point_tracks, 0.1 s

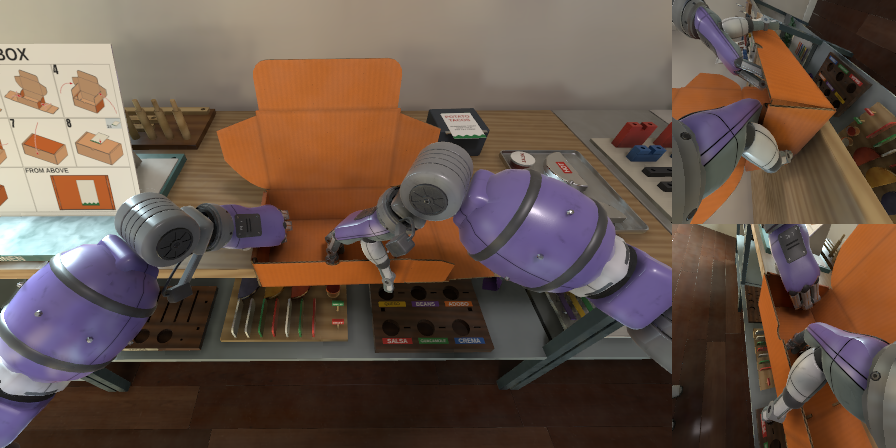R 40 80 511, 9 78 61, -80 -31 52, 96, tips 16 -8 123, 21 106 124, 5 108 125, -13 107 121. L -130 21 563, -14 6 99, -98 11 -15, 4, tips 15 -39 122, 21 -58 123, 5 -60 124, -12 -61 121. Base. Head 0 48. Camera 1301, 0 -67 -74
0: (355.2, 213.0, 0.437)
1: (389.6, 285.2, 0.481)
2: (331.4, 257.8, 0.541)
3: (0.016, -0.008, 0.123)
4: (0.021, 0.106, 0.124)
5: (0.005, 0.108, 0.125)
6: (-0.013, 0.107, 0.121)
10: (257.6, 232.4, 0.444)
11: (257.9, 234.9, 0.561)
12: (271.4, 233.4, 0.564)
13: (0.015, -0.039, 0.122)
14: (0.021, -0.058, 0.123)
15: (0.005, -0.060, 0.124)
16: (-0.012, -0.061, 0.121)
base: (0.000, 0.000, 0.000)
head: (0.001, 0.836)

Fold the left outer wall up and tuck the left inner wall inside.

0: (353.9, 217.5, 0.445)
1: (387.2, 287.6, 0.486)
2: (335.3, 265.1, 0.543)
3: (0.015, -0.007, 0.123)
5: (0.007, 0.096, 0.127)
6: (-0.012, 0.107, 0.121)
10: (257.8, 232.4, 0.446)
11: (259.4, 235.1, 0.563)
12: (270.4, 233.8, 0.566)
13: (0.018, -0.062, 0.112)
14: (0.020, -0.045, 0.118)
15: (0.005, -0.050, 0.120)
16: (-0.012, -0.058, 0.120)
